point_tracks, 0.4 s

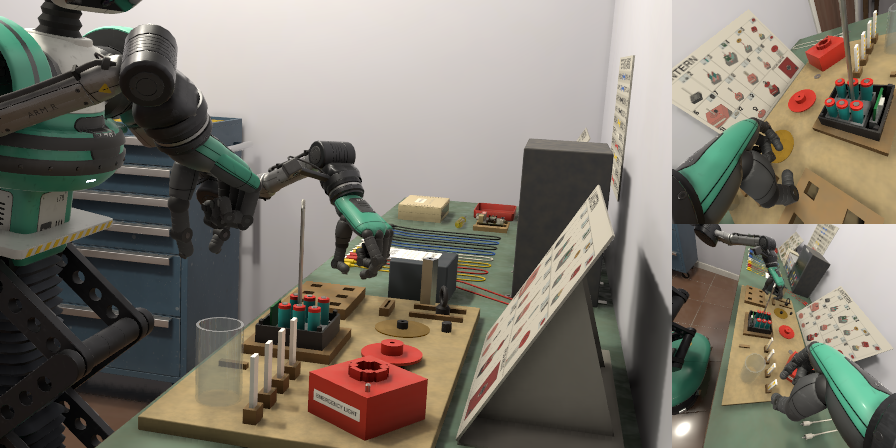R -146 21 930, -17 94 30, 67 -11 73, 13, tips 15 27 124, 15 67 126, 7 43 74, -10 40 66, -22 39 59. L 31 89 1394, -10 99 8, -66 -13 74, 19, tips 17 -23 107, 17 -69 108, 6 -44 74, -10 -40 66, -21 -39 60. Base. Camera 438, 4 -98 -19
0: (215.4, 134.9, 0.894)
1: (188.8, 244.0, 0.918)
2: (212.6, 240.2, 0.942)
3: (0.015, 0.027, 0.124)
4: (0.015, 0.067, 0.126)
5: (0.007, 0.043, 0.074)
6: (-0.010, 0.040, 0.066)
7: (-0.022, 0.039, 0.059)
10: (361.8, 204.7, 1.384)
11: (346.0, 275.8, 1.408)
12: (362.0, 280.0, 1.379)
13: (0.017, -0.023, 0.107)
14: (0.017, -0.069, 0.108)
15: (0.006, -0.044, 0.074)
16: (-0.010, -0.040, 0.066)
17: (-0.021, -0.039, 0.060)
base: (0.000, 0.000, 0.000)

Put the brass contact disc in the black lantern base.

0: (215.1, 134.9, 0.894)
1: (188.5, 244.0, 0.917)
2: (212.3, 240.2, 0.941)
3: (0.015, 0.028, 0.124)
4: (0.015, 0.066, 0.126)
7: (-0.021, 0.039, 0.059)
10: (413.4, 233.1, 1.373)
11: (388.7, 304.8, 1.371)
12: (409.4, 308.8, 1.353)
13: (0.017, -0.024, 0.106)
14: (0.017, -0.068, 0.108)
15: (0.006, -0.043, 0.074)
16: (-0.010, -0.040, 0.067)
17: (-0.021, -0.039, 0.058)
